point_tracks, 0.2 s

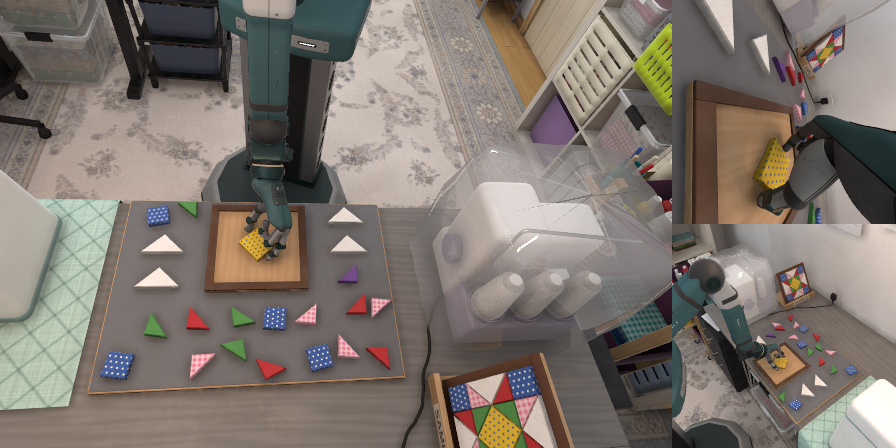R -157 35 846, -52 68 51, 59 72 -37, 44, tips 15 6 124, 15 86 125, 6 44 69. Base. Camera 782, 14 -54 -83
0: (285.5, 198.5, 0.785)
1: (251.0, 228.9, 0.858)
2: (267.2, 251.6, 0.835)
3: (0.015, 0.006, 0.124)
4: (0.015, 0.086, 0.125)
5: (0.006, 0.044, 0.069)
base: (0.000, 0.000, 0.000)

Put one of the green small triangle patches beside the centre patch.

0: (285.5, 198.5, 0.785)
1: (250.8, 228.7, 0.858)
2: (267.3, 251.9, 0.834)
3: (0.015, 0.005, 0.124)
4: (0.015, 0.088, 0.125)
5: (0.006, 0.044, 0.073)
